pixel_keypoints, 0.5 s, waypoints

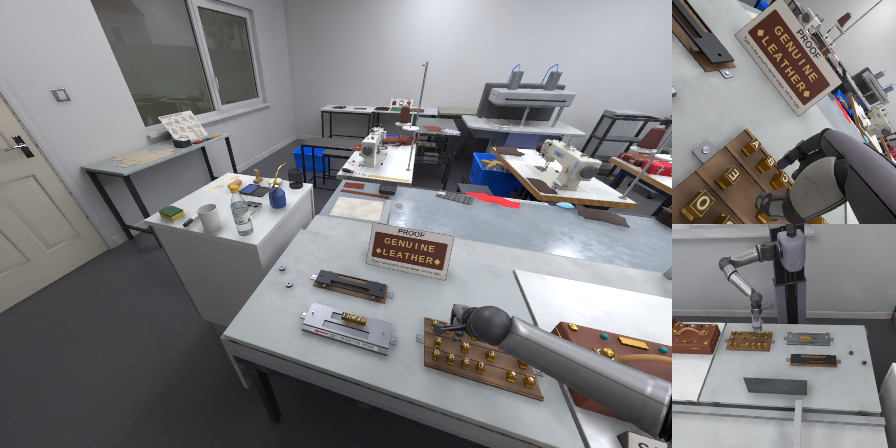R 311 281 625, 0 82 57, 29 -54 79, 20, tips 13 17 105, 12 62 106, 6 36 62, -9 34 55. Base. Camera 669, 0 -82 -57

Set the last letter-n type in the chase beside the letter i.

R715642430692694442687676434t500500500i500500500m500500500r500500500 B500500500
